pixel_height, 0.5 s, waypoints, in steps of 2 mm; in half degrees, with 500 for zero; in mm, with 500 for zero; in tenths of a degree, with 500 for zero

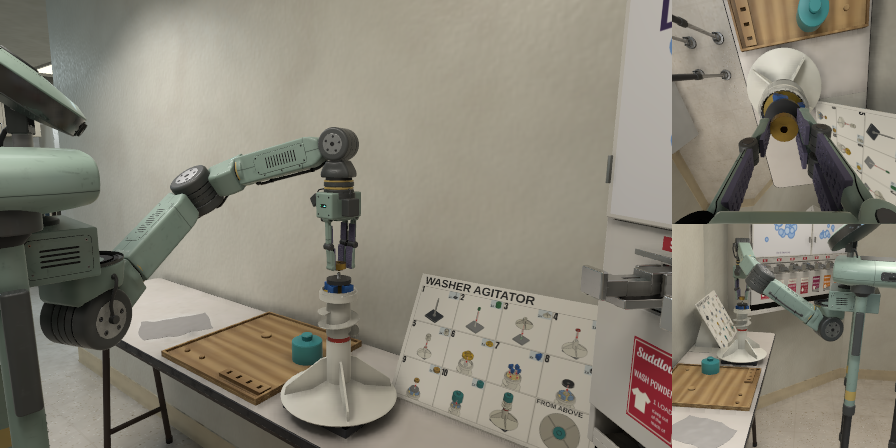R 6 226 937, 0 100 0, 76 0 65, 30. Base. Camera 1305, 0 16 99, 100 0 0

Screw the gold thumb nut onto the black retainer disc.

R338264534500500500489
